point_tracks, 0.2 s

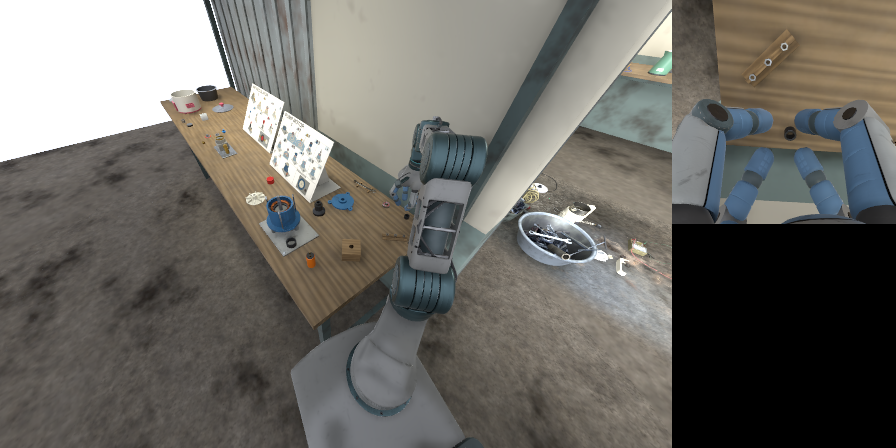R 271 -85 862, 0 67 74, 4 -74 67, 36, tips 0 -28 158, 27 0 158, 0 28 157, -28 0 157. Base. Camera 733, 0 -67 -74
0: (413.3, 174.9, 0.774)
1: (406.5, 205.9, 0.843)
2: (404.1, 196.1, 0.881)
3: (0.000, -0.028, 0.158)
4: (0.027, 0.000, 0.158)
5: (0.000, 0.028, 0.157)
6: (-0.028, 0.000, 0.157)
base: (0.000, 0.000, 0.000)

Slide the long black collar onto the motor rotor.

0: (418.1, 173.0, 0.816)
1: (410.8, 202.5, 0.886)
2: (409.1, 193.2, 0.924)
